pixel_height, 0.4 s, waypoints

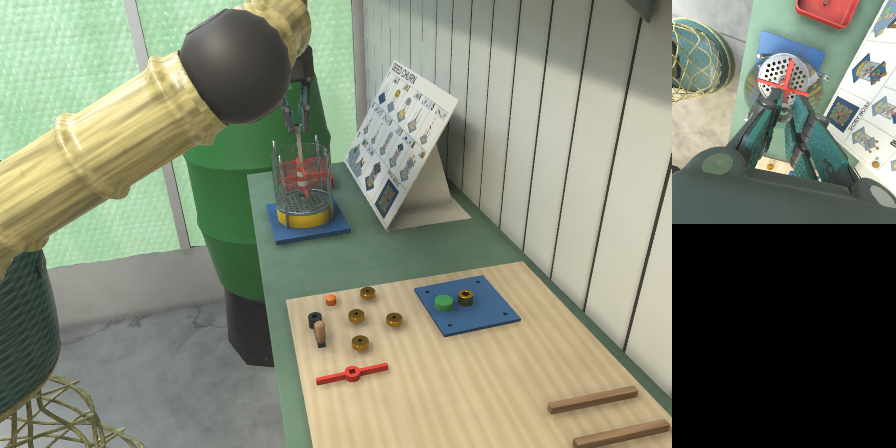R -100 324 1057, 0 100 0, 97 0 23, 15. Base. Camera 555, -3 47 88, 100 6 0

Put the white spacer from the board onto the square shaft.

R296124222500500500485 B500500500
